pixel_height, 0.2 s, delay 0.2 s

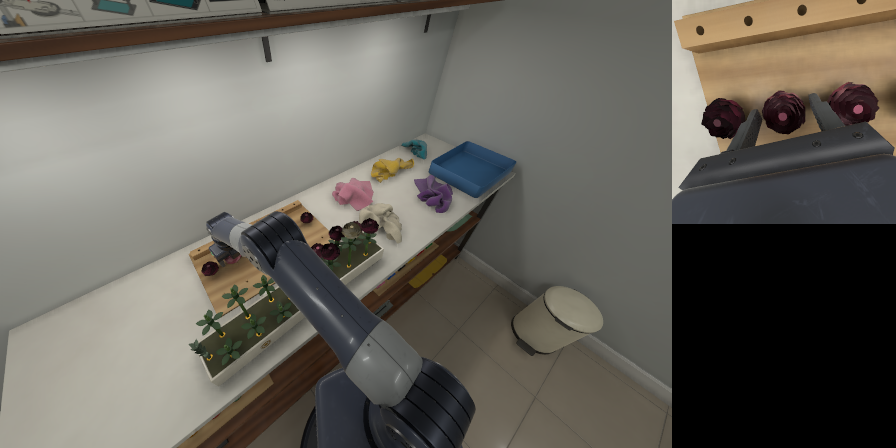R -380 739 536, -22 95 21, 68 0 74, 70. Base. Camera 774, 0 72 69, 100 0 0

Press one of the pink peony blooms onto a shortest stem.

R232256034500500500460 B500500500
